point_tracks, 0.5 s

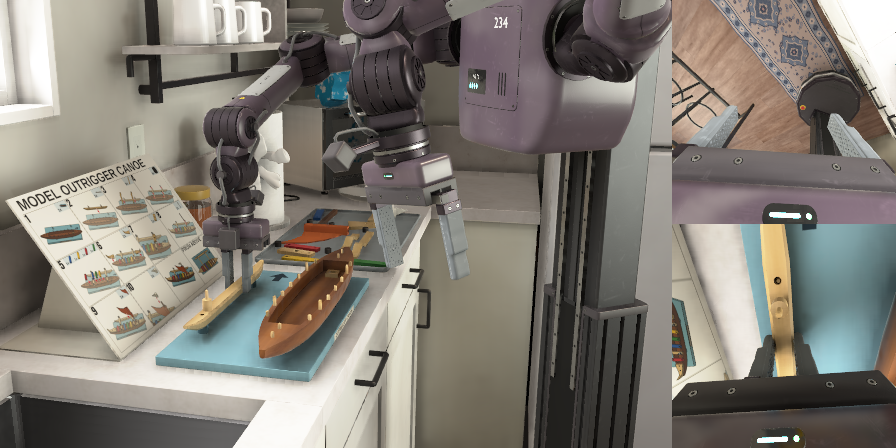R -178 109 1362, 0 97 25, 97 6 -23, 22. L 101 43 859, 22 96 19, -52 -6 86, 110. Base. Camera 487, 0 -97 -25
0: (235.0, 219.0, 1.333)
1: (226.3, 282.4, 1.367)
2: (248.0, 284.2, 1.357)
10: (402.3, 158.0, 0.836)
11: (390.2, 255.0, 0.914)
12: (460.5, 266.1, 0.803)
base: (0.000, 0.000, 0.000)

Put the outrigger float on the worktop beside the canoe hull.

0: (235.1, 219.3, 1.333)
1: (223.6, 282.5, 1.368)
2: (251.0, 284.7, 1.356)
10: (402.1, 158.1, 0.836)
11: (390.1, 255.2, 0.914)
12: (460.4, 266.4, 0.803)
